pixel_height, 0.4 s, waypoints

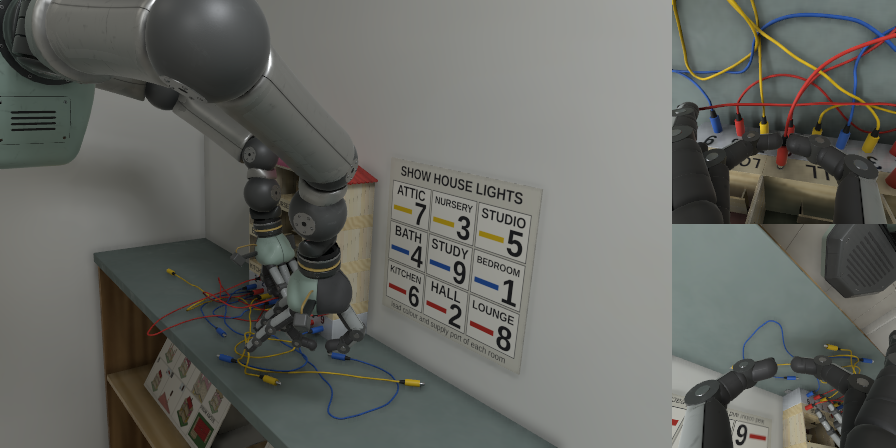R -6 410 835, 4 97 25, -98 0 17, 12, tips 0 -16 129, 23 102 129, 0 14 131, -23 103 129. L -99 486 1222, 18 98 -2, -56 11 82, 3, tips 0 11 129, 23 -91 138, 0 -9 131, -23 -90 138. Base. Camera 542, 1 25 97, 100 -4 0

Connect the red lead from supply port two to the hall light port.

R321349131500500500499t500500500i500499501m500500500r500501500 L282297058504502493497t500497498i500506504m500507496r500505503 B500500500
